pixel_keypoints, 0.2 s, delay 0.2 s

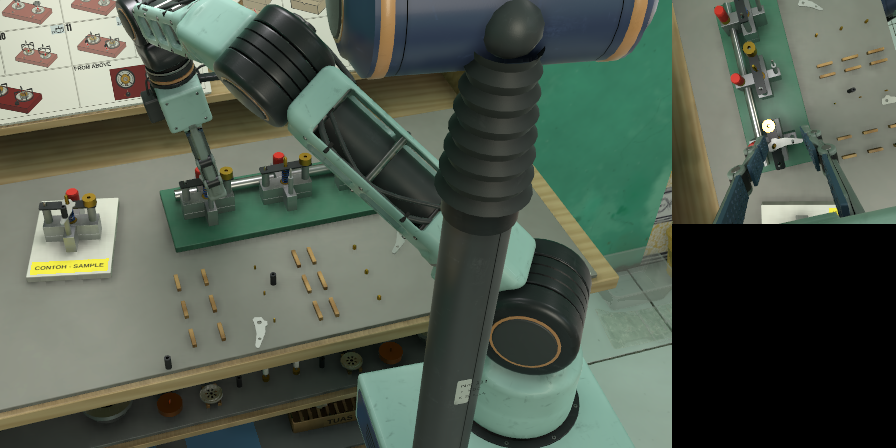R -188 -75 1391, 18 69 70, 32 63 -71, 54. Camera 979, 2 -75 -66

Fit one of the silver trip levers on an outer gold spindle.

R351333502367400504380452499
